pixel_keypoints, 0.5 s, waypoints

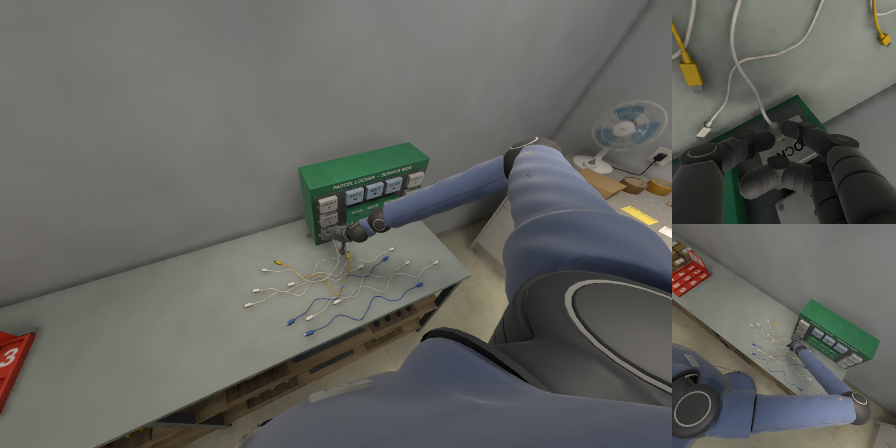R -21 58 1069, -41 10 91, -89 -25 -37, 0, tips 0 -22 168, 15 3 174, -15 -25 119. Base. Head -24 47. Camera 927, 0 -68 -73

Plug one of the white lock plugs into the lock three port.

R504512505495515504492514504t500510497i500488494m500500500 B500500500
